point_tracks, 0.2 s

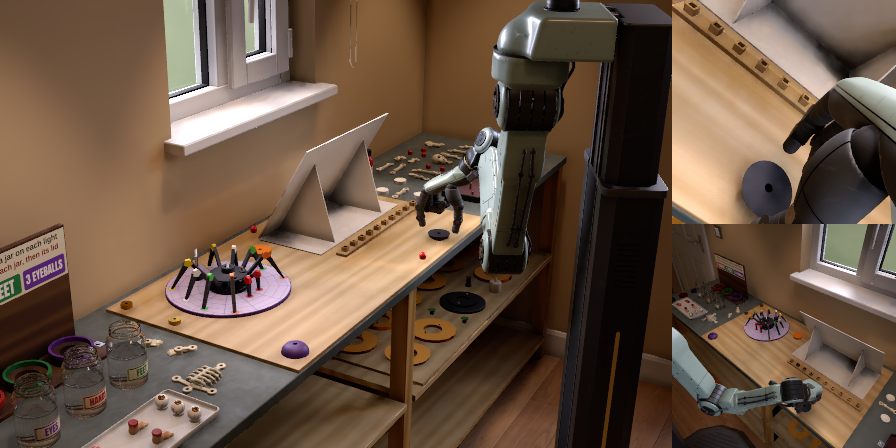R 268 -1 2497, -1 93 37, -88 -18 44, 48, tips 20 10 149, 20 102 150, 8 52 89, -13 48 80. Base. Camera 979, 1 -93 -37
0: (440.1, 179.1, 2.453)
1: (450.1, 225.1, 2.482)
2: (425.8, 220.3, 2.512)
3: (0.020, 0.010, 0.149)
4: (0.020, 0.102, 0.150)
5: (0.008, 0.052, 0.089)
6: (-0.013, 0.048, 0.080)
base: (0.000, 0.000, 0.000)

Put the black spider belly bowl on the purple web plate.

0: (439.9, 184.2, 2.457)
1: (449.8, 230.0, 2.487)
2: (425.7, 225.2, 2.517)
3: (0.020, 0.011, 0.149)
